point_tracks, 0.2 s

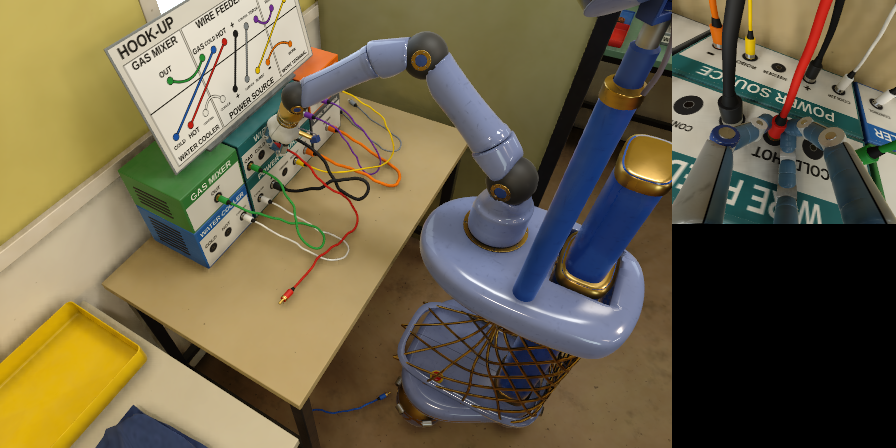R -173 -226 1380, -30 32 90, -69 57 -44, 9, tips 0 -21 150, 9 4 146, 0 6 144. Base. Camera 1911, -4 -64 -76
0: (284.1, 124.0, 1.272)
1: (279.2, 142.7, 1.386)
2: (271.9, 147.6, 1.374)
3: (0.000, -0.021, 0.150)
4: (0.009, 0.004, 0.146)
5: (0.000, 0.006, 0.144)
base: (0.000, 0.000, 0.000)

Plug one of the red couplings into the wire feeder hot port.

0: (281.2, 123.1, 1.274)
1: (280.4, 139.1, 1.395)
2: (264.6, 149.3, 1.368)
3: (0.000, 0.021, 0.122)
4: (-0.028, -0.016, 0.111)
5: (0.028, -0.016, 0.111)
